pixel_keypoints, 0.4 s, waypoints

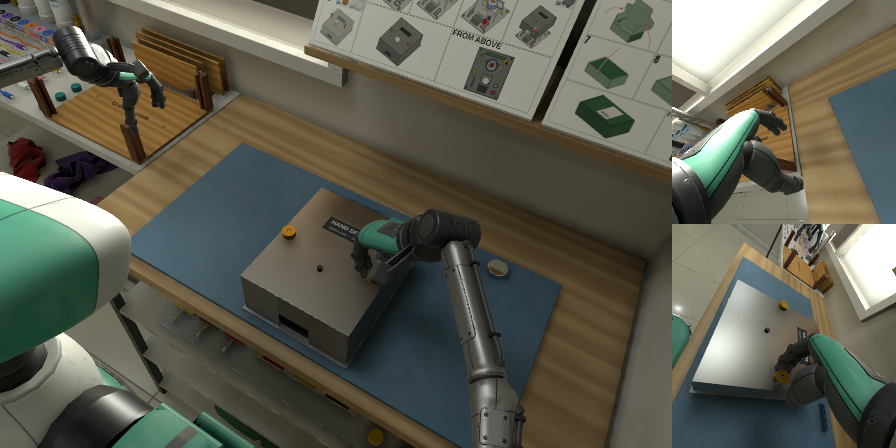R 62 84 838, -4 66 75, -63 -60 49, 15, tips 13 29 124, 24 58 124, 6 62 125, -10 43 56, -22 42 51. L -397 -229 1041, -3 67 74, -28 71 -65, 79, tips 14 0 124, 24 -94 125, 7 -94 126, -10 -40 66, -22 -39 60. Base. Camera 811, 4 -66 -75

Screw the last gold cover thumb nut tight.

R543503501539579505532566497t515533485i497489495m499479489r500500500l501499500 L295258501297357499324315502t500500500i500500500r500500499l500500500 B500500501
